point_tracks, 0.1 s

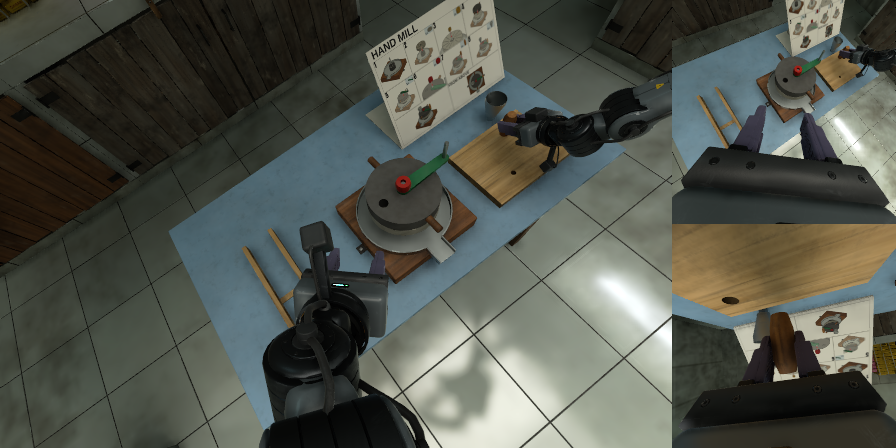R 460 -267 873, -25 -40 88, -88 48 -4, 31. L 28 52 444, 21 -33 92, 98 5 -21, 50. Base. Camera 867, -18 -40 -90
0: (545.1, 128.9, 0.767)
1: (516.4, 117.9, 0.874)
2: (500.0, 126.8, 0.872)
10: (337.2, 312.5, 0.334)
11: (381.5, 263.2, 0.437)
12: (330.5, 259.3, 0.451)
base: (0.000, 0.000, 0.000)

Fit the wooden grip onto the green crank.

0: (543.1, 124.6, 0.731)
1: (506.3, 117.4, 0.838)
2: (499.8, 121.4, 0.836)
10: (337.0, 312.6, 0.334)
11: (381.3, 263.3, 0.437)
12: (330.3, 259.4, 0.451)
